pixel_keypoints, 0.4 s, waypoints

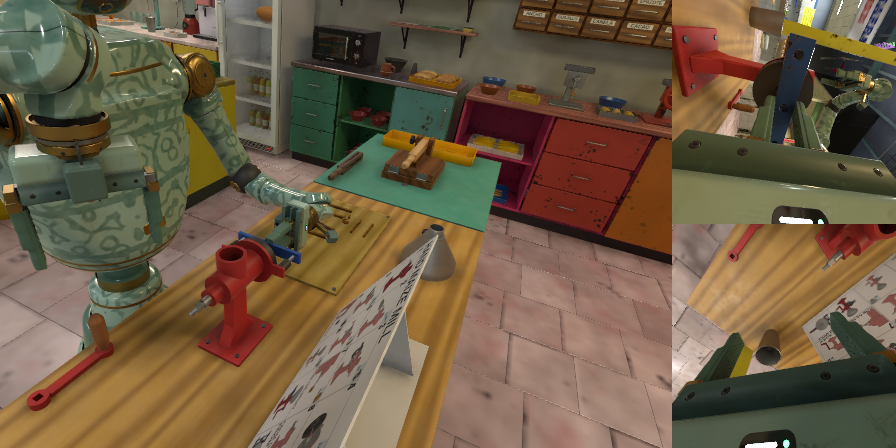R -278 23 457, -10 85 51, 82 -22 53, 110. L -136 45 817, -42 42 -80, 11 -86 -51, 23. Base. Camera 622, 10 -85 -51

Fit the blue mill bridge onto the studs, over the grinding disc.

R241383500 L461498491433527497433540482 B500500500
